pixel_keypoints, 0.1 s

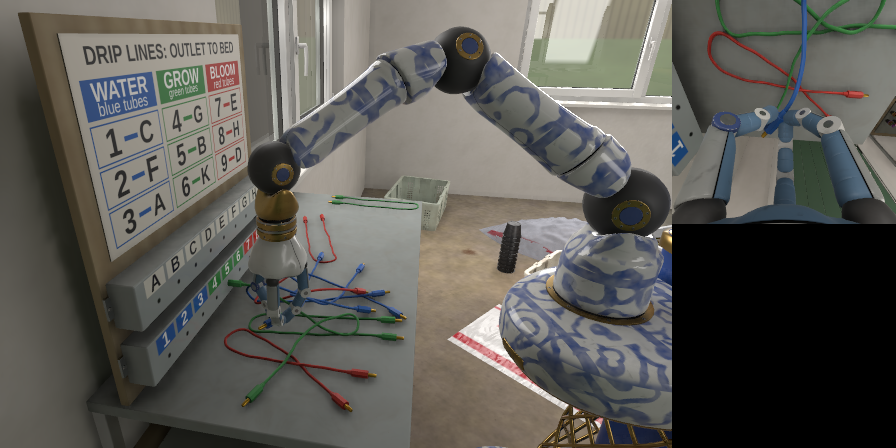R -91 151 706, -2 92 40, 81 25 -54, 5, tips 0 -16 146, 5 5 144, -6 6 142. Base. Camera 529, 0 -92 -40

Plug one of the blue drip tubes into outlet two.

R432541494431634495439642495t500514494i486490490m510492494 B500500500
